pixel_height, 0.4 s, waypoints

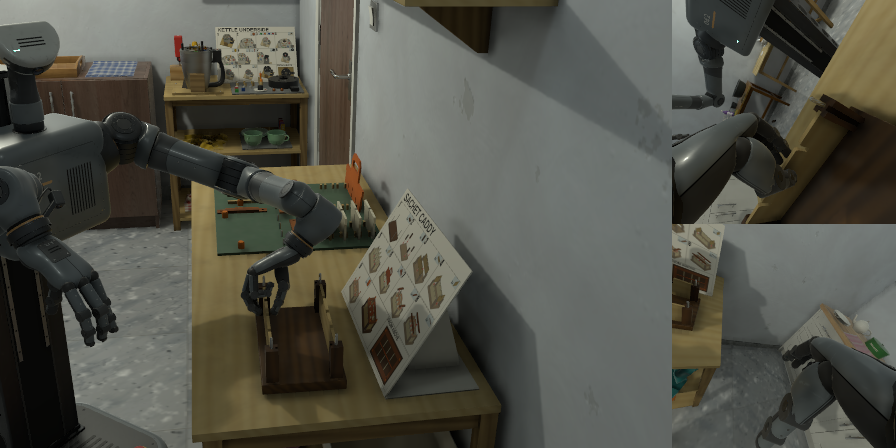R -386 606 996, 0 100 0, 87 0 -49, 96, tips 17 -13 122, 29 106 123, 6 107 125, -18 107 121. L -127 785 1343, -2 93 -37, 100 4 3, 16, tips 17 -30 124, 25 -63 125, 6 -63 124, -13 -40 66. Base. Camera 879, 1 40 92, 100 -2 0

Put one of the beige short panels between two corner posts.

R077317273 L265296118500500500501t500500500i500500500m500500500r500500501 B500500500
